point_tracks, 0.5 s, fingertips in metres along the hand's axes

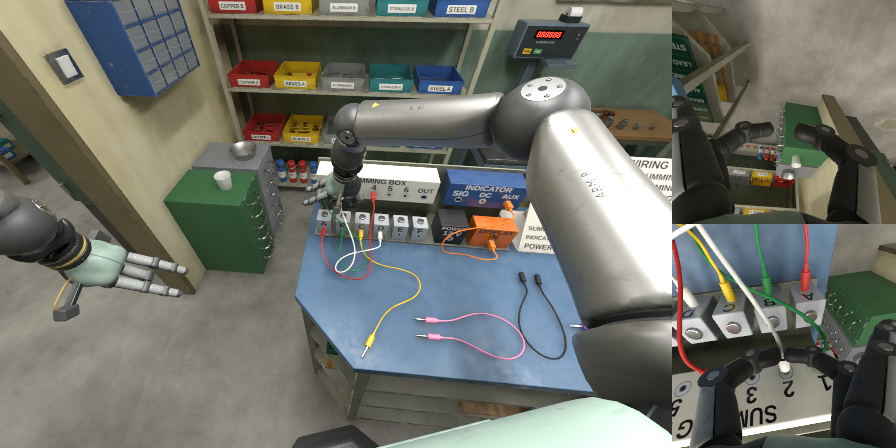R 12 -64 786, -6 39 92, -99 -15 0, 2, tips 0 -12 128, 23 100 132, 0 7 129, -23 98 133. L -415 123 541, 0 52 85, -100 2 -1, 21, tips 0 20 129, 23 -101 131, 0 -19 131, -23 -102 129. Base. Camera 1515, 0 -69 -72
0: (342.9, 179.5, 0.676)
1: (342.9, 202.1, 0.786)
2: (335.5, 201.0, 0.786)
3 thumb: (0.000, -0.012, 0.128)
4 index: (0.023, 0.100, 0.132)
5 middle: (0.000, 0.007, 0.129)
6 ring: (-0.023, 0.098, 0.133)
10: (84.7, 259.7, 0.439)
11: (122.1, 283.4, 0.541)
12: (142.3, 283.0, 0.541)
13 thumb: (0.000, 0.020, 0.129)
14 index: (0.023, -0.101, 0.131)
15 middle: (0.000, -0.019, 0.131)
16 ring: (-0.023, -0.102, 0.129)
base: (0.000, 0.000, 0.000)

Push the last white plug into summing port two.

0: (343.7, 174.2, 0.693)
1: (344.2, 197.2, 0.803)
2: (335.6, 195.8, 0.803)
3 thumb: (0.000, -0.013, 0.128)
4 index: (0.023, 0.103, 0.129)
5 middle: (0.000, 0.012, 0.131)
6 ring: (-0.023, 0.103, 0.129)
10: (84.4, 259.9, 0.438)
11: (121.7, 283.6, 0.541)
12: (142.2, 283.2, 0.541)
14 index: (0.023, -0.103, 0.128)
15 middle: (0.000, -0.018, 0.131)
